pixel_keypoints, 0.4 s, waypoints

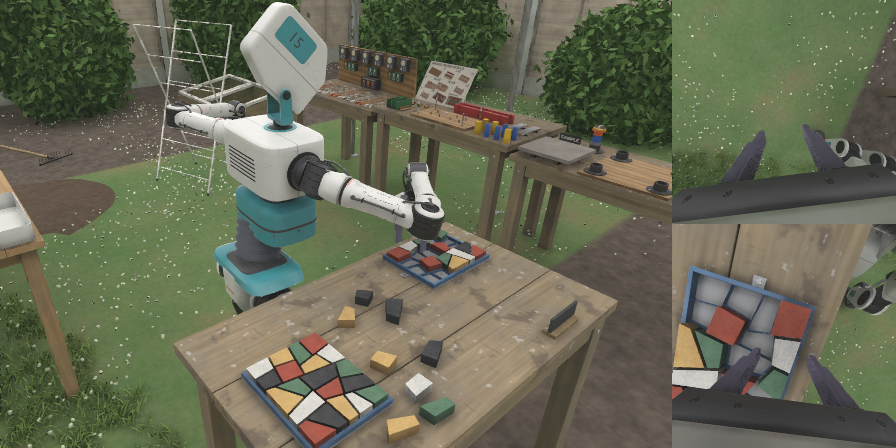R 252 66 1669, -1 88 47, -75 -32 58, 86. L -421 -258 2198, -1 88 47, 91 21 -36, 68. Base. Camera 873, 1 -88 -47

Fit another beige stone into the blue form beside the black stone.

R577475492587532492561515493 L403374500414415500397410500
